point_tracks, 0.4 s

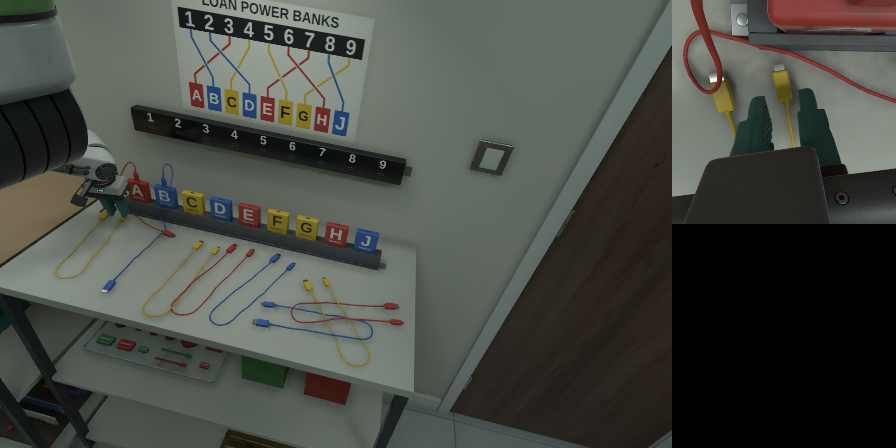R -621 -38 1037, -13 63 77, 99 10 8, 24. Base. Camera 1549, 13 -81 -58
0: (102.0, 179.4, 0.945)
1: (109.3, 209.0, 1.035)
2: (125.3, 210.6, 1.038)
base: (0.000, 0.000, 0.000)

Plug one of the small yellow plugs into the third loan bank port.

0: (105.6, 186.5, 0.963)
1: (112.5, 214.7, 1.054)
2: (128.1, 216.3, 1.057)
base: (0.000, 0.000, 0.001)
